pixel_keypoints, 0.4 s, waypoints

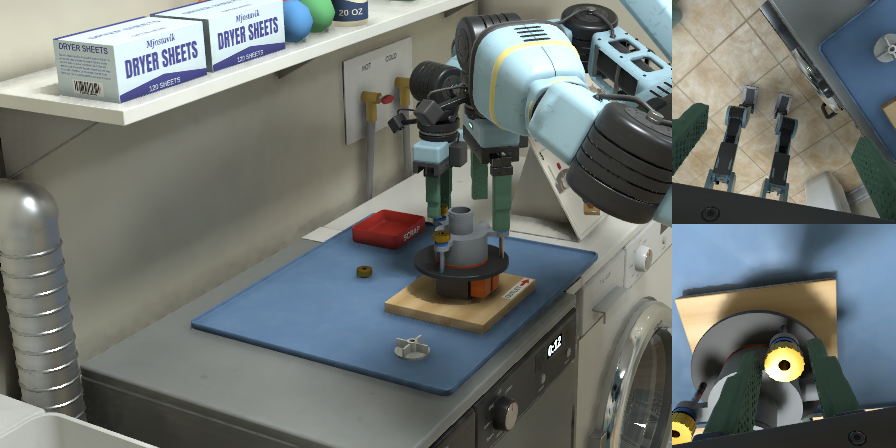R 173 -30 1874, 4 93 36, 46 -34 82, 36. L 196 -24 1427, 5 94 35, -10 -35 93, 110. Base. Camera 794, -5 -94 -35

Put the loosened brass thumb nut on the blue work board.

R601370500585474511618470489 L652334500 B500500500
